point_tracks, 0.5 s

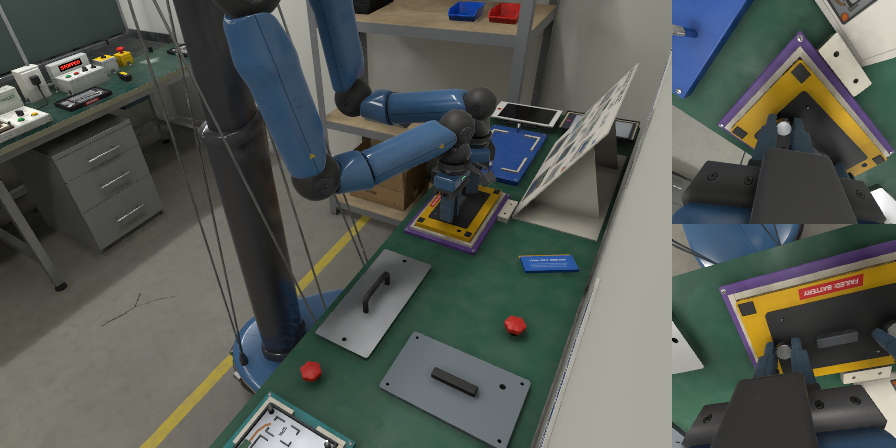R 272 -26 1119, 8 79 61, 59 -53 61, 21. L 346 -99 1201, 8 79 61, 1 61 -79, 21. Base. Camera 1537, -9 -79 -61
0: (452.1, 168.9, 1.046)
1: (444.8, 216.5, 1.107)
2: (452.4, 207.7, 1.131)
10: (474.3, 142.9, 1.128)
11: (471.6, 188.9, 1.185)
12: (467.8, 180.2, 1.217)
base: (0.000, 0.000, 0.000)

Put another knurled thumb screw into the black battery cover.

0: (452.2, 169.7, 1.049)
1: (444.8, 215.4, 1.115)
2: (452.6, 209.9, 1.129)
10: (473.8, 144.2, 1.130)
11: (469.5, 188.9, 1.192)
12: (469.3, 182.4, 1.214)
